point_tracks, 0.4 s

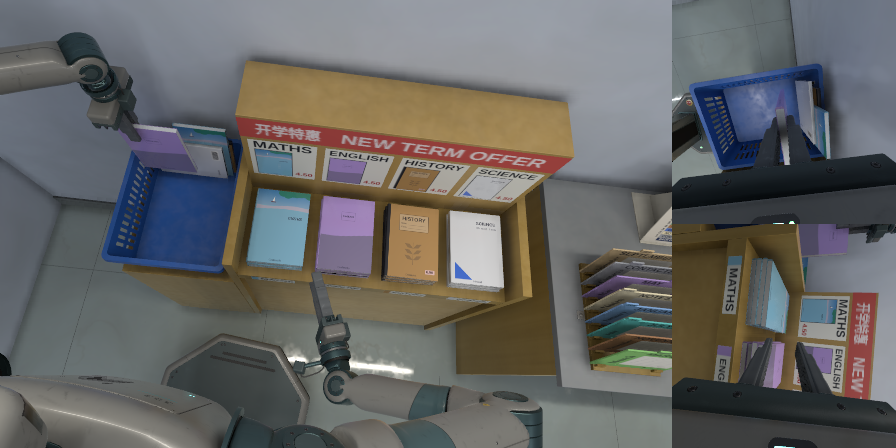R -50 144 1037, -25 -81 52, 14 -57 -81, 40. L -488 -221 1012, -8 33 94, 9 -94 33, 12. Base. Camera 1248, 9 -34 -94
0: (326.7, 326.1, 0.974)
1: (313.8, 286.0, 1.061)
2: (316.3, 275.1, 1.012)
10: (114.0, 102.6, 0.899)
11: (136.5, 126.6, 1.018)
12: (133.2, 137.9, 1.007)
base: (0.000, 0.000, 0.000)

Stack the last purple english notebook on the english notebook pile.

0: (317.4, 329.8, 0.997)
1: (295.9, 285.4, 1.044)
2: (300.0, 281.7, 0.989)
10: (119.5, 102.1, 0.833)
11: (145.7, 140.9, 0.939)
12: (143.7, 147.8, 0.928)
